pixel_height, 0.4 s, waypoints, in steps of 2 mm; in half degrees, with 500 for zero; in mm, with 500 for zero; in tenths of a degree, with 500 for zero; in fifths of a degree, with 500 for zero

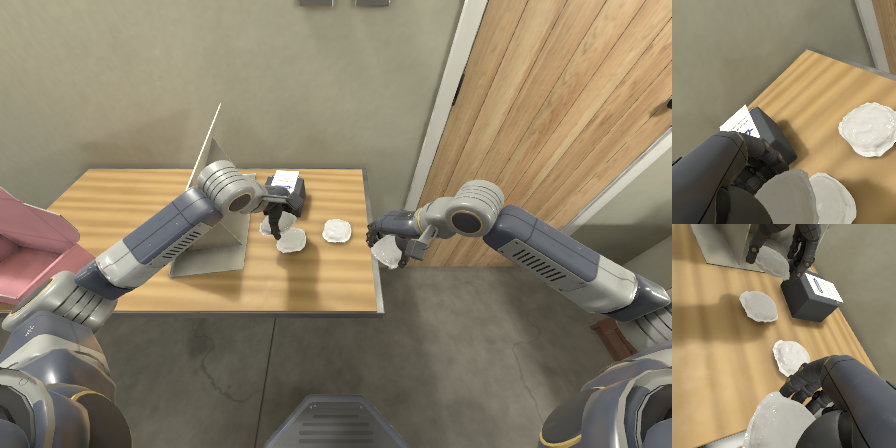R 117 481 333, -1 100 -3, -71 1 70, 69, tips 15 5 124, 21 89 126, 4 89 125, -13 86 121, -27 86 109. L -134 476 422, 3 100 0, -20 1 -98, 70, tips 16 -5 125, 21 -88 125, 4 -91 125, -12 -87 122, -27 -87 109. Base. Head 0 49. Camera 1365, 0 75 66, 100 0 0

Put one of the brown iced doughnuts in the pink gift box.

R404250451502535499497t500502500i500499500m500500500r500499500 L256241454500498502496t499496500i500500500m500501500r500502500l500500500 B500500500
